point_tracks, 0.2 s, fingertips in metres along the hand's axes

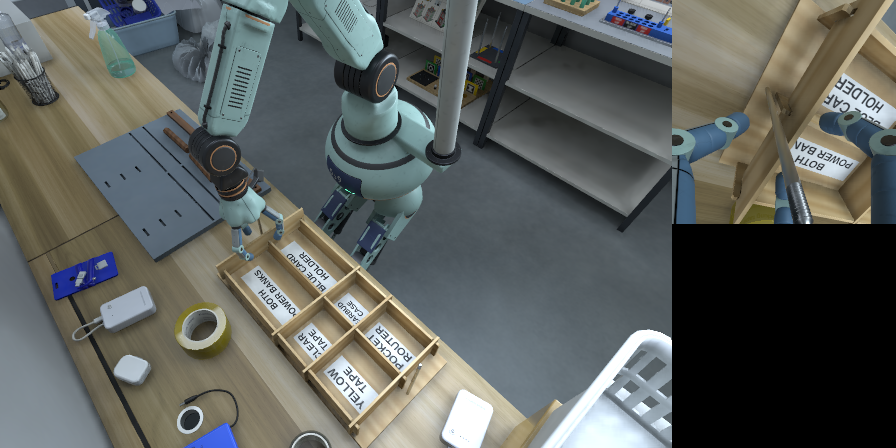R -177 36 903, 16 67 72, 66 47 -59, 70, tips 0 -43 146, 37 22 146, -37 22 147. Base. Camera 810, 0 -63 -78
0: (238.4, 201.0, 0.816)
1: (245.9, 229.2, 0.930)
2: (267.6, 249.1, 0.876)
3 thumb: (0.000, -0.043, 0.146)
4 index: (0.037, 0.022, 0.146)
5 middle: (-0.037, 0.022, 0.147)
base: (0.000, 0.000, 0.000)

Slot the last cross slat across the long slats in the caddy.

0: (236.8, 195.7, 0.804)
1: (244.5, 224.9, 0.917)
2: (266.8, 244.7, 0.864)
4 index: (0.038, 0.022, 0.146)
5 middle: (-0.038, 0.022, 0.147)
